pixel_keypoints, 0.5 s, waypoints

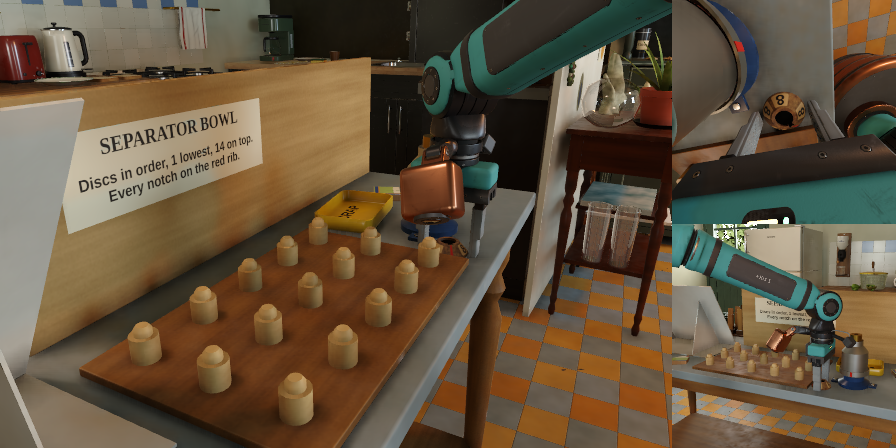R 162 28 759, 0 94 35, 88 17 -45, 64. Camera 306, -1 -94 -35

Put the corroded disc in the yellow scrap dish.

R617407501584520500637535502
